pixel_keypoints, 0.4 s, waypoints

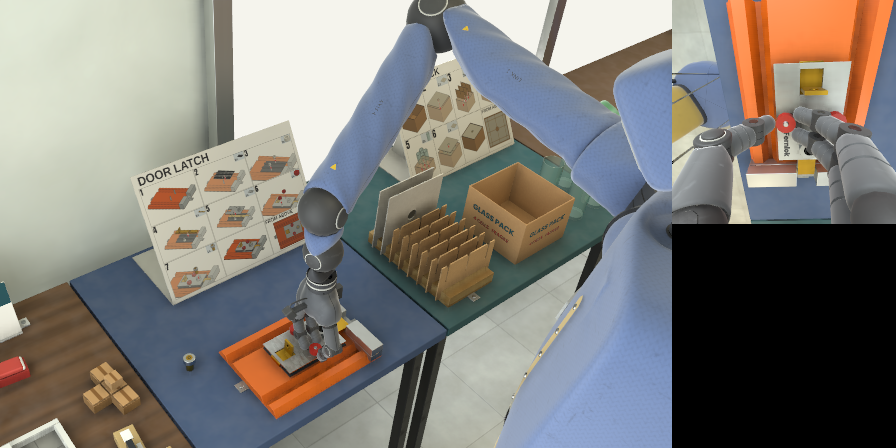R -40 252 1620, -6 76 64, -55 -56 61, 22, tips 0 -23 177, 15 22 178, -15 22 178. Base. Camera 1283, 7 -77 -64

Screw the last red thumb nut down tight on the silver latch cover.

R483619500482685504477675496t500527489i500478492m500479493 B500500500
